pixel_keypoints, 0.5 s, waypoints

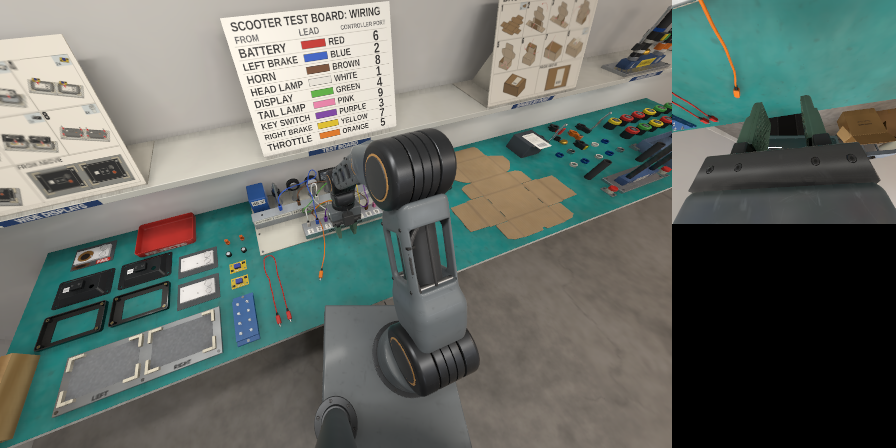R 33 21 753, 10 77 62, 94 -27 18, 40. Base. Head 0 55. Camera 1559, 0 -57 -82

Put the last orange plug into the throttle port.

R489497558480551485498551471 B500500500 E499500
